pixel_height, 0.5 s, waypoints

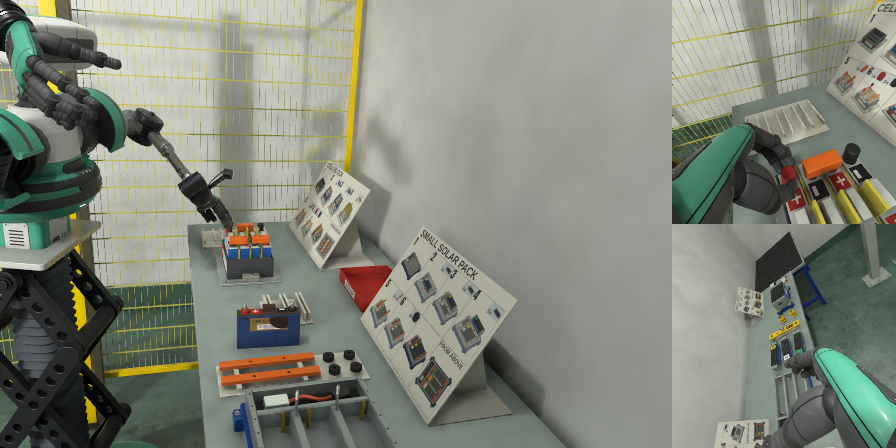R -318 76 750, 91 35 22, 6 41 -91, 96, tips 15 -12 123, 21 106 124, 4 106 125, -13 107 122, -28 104 102. L -303 569 1570, 47 87 14, 28 0 -96, 14, tips 15 -33 124, 25 -62 125, 6 -62 125, -10 -43 56, -22 -42 51. Base. Camera 700, 2 33 95, 100 -7 0

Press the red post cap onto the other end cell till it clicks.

R100082624500500500500 L227203200501500500527t500516499i499485500m500484500r500501504l500501503 B500500500
